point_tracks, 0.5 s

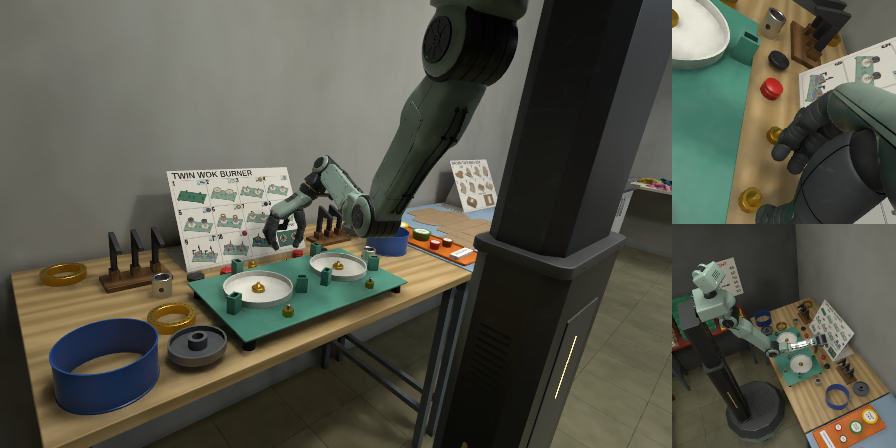R -157 59 1184, -9 95 30, -92 3 -38, 44, tips 20 24 149, 31 89 150, 8 86 150, -13 48 80. Base. Camera 503, 10 -95 -30
0: (286.7, 204.9, 1.147)
1: (294.5, 241.5, 1.196)
2: (274.5, 242.6, 1.172)
3: (0.020, 0.024, 0.149)
4: (0.031, 0.089, 0.150)
5: (0.008, 0.086, 0.150)
6: (-0.013, 0.048, 0.080)
base: (0.000, 0.000, 0.000)

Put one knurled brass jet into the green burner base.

0: (286.9, 207.6, 1.149)
1: (293.5, 244.1, 1.197)
2: (275.7, 245.0, 1.176)
3: (0.020, 0.028, 0.149)
4: (0.031, 0.083, 0.150)
5: (0.008, 0.084, 0.150)
6: (-0.013, 0.048, 0.078)
